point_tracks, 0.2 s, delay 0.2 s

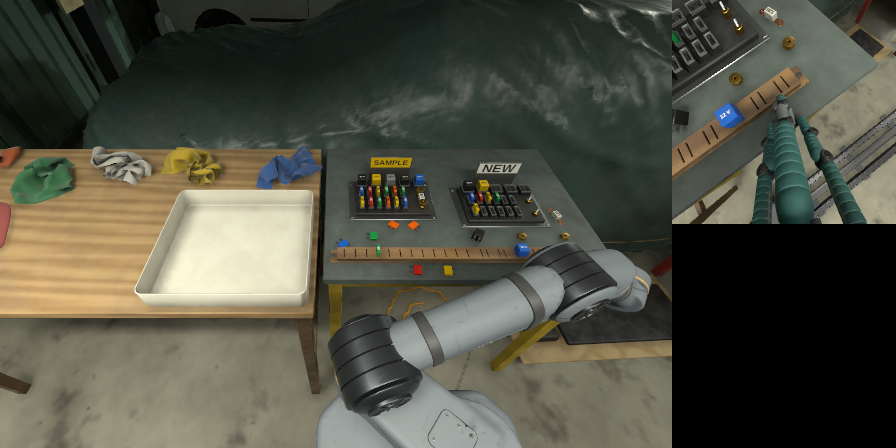R 592 119 862, 27 2 96, 94 -21 -26, 44. Base. Head 0 49. Camera 757, 0 -66 -75
0: (573.6, 272.8, 0.747)
1: (540.5, 269.1, 0.870)
2: (567.1, 264.8, 0.854)
base: (0.000, 0.000, 0.000)
head: (0.001, 0.851)

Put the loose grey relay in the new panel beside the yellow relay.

0: (573.7, 272.8, 0.746)
1: (543.2, 268.6, 0.869)
2: (564.5, 265.3, 0.855)
